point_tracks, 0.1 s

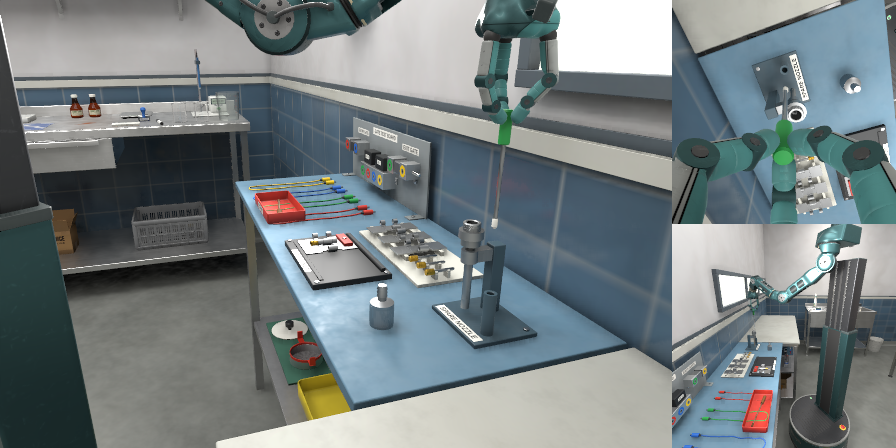R 226 -148 652, 1 95 32, -86 -16 48, 9, tips 0 -13 152, 10 6 152, -12 7 152. Base. Camera 406, 0 -95 -32
0: (516.1, 12.3, 0.614)
1: (517.5, 111.5, 0.645)
2: (494.9, 110.5, 0.659)
3: (0.000, -0.013, 0.152)
4: (0.010, 0.006, 0.152)
5: (-0.012, 0.007, 0.152)
base: (0.000, 0.000, 0.000)

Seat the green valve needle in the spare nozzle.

0: (498.3, 8.2, 0.641)
1: (500.7, 103.6, 0.672)
2: (479.0, 102.7, 0.687)
3: (0.000, 0.007, 0.140)
4: (-0.015, -0.009, 0.134)
5: (0.014, -0.008, 0.134)
